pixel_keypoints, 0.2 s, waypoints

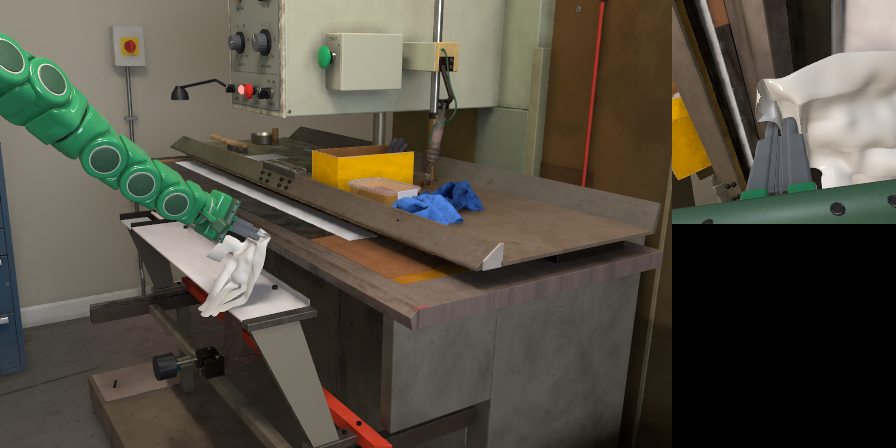R -179 20 1443, 68 37 63, -41 91 -8, 2. Camera 1295, 1 -97 -25

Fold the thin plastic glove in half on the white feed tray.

R372480500420502501415520500
